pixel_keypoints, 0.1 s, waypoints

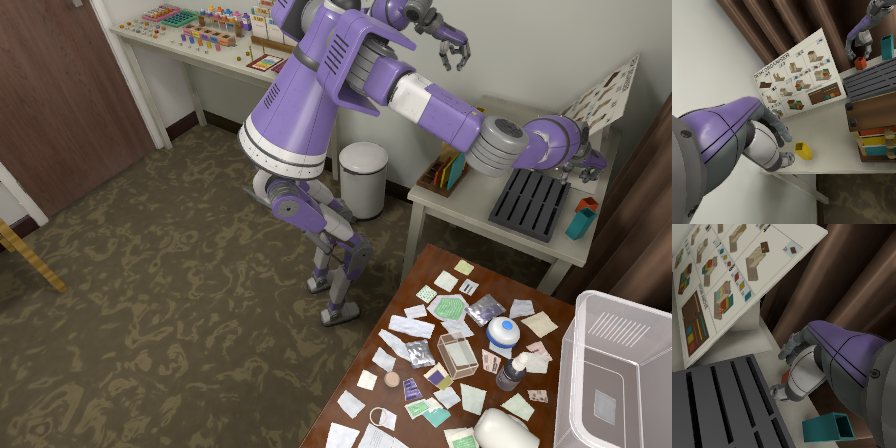R 671 -127 1094, 9 58 81, 99 -17 2, 44, tips 15 18 125, 24 76 126, 6 77 125, -10 40 66. L 386 -516 1271, 21 68 70, -97 3 25, 16, tips 14 -31 124, 24 -62 125, 7 -62 125, -10 -40 66. Base. Camera 1590, -3 -68 -74

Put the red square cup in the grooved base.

R778404496748457486764452491t500500500i500500500m500498500r500499500 L616207500612265499620263501i500500500m500500500r500500499 B500500500
